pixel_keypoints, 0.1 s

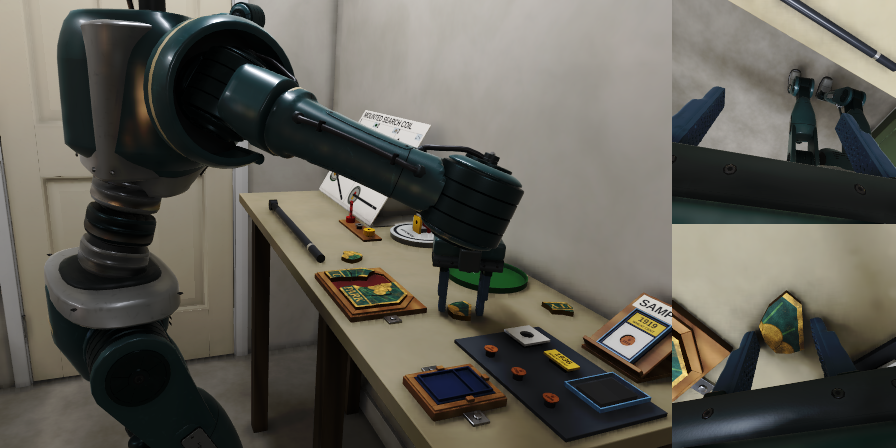R 212 138 879, -5 96 28, 99 8 -12, 51. L -202 -250 1192, -4 95 30, 57 27 -78, 110. Base. Camera 392, 5 -96 -29

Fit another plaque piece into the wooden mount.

R631519500607617499639622501 B500500500
